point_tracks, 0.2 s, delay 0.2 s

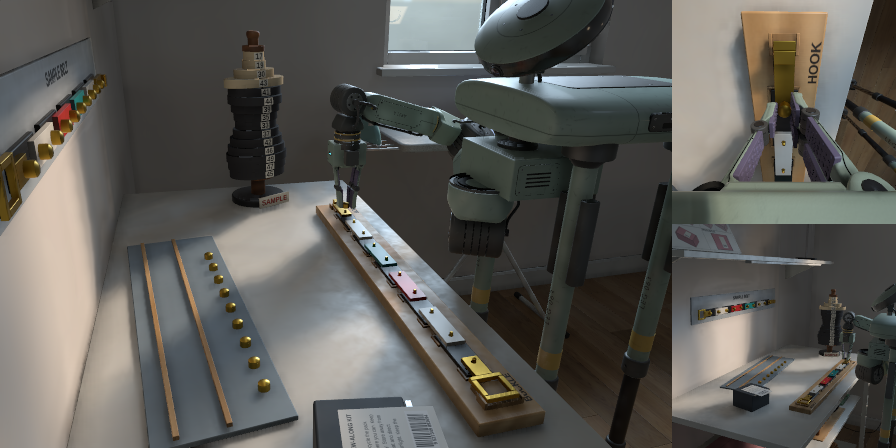R 24 -61 1369, -2 93 37, 96 -9 27, 16. Base. Camera 514, 2 -93 -37
0: (345.9, 151.7, 1.325)
1: (337.7, 199.3, 1.364)
2: (351.5, 198.2, 1.374)
base: (0.000, 0.000, 0.000)

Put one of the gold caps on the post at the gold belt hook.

0: (345.9, 153.1, 1.326)
1: (338.2, 200.5, 1.366)
2: (351.1, 199.5, 1.375)
